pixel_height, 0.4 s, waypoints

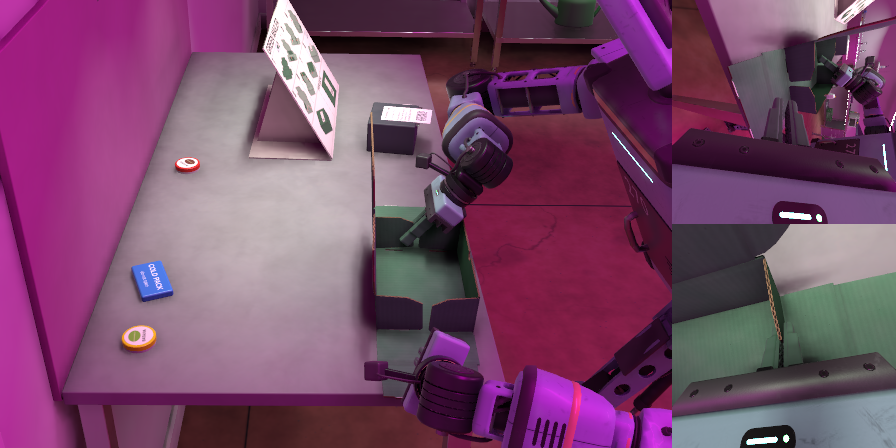R 149 856 1295, -63 77 1, 2 1 100, 3. L 140 800 891, -3 49 87, 38 -80 47, 6. Base. Camera 888, 1 54 84, 100 -2 0

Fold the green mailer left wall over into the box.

R406236029493500501497 L436386055484480463494 B500500500
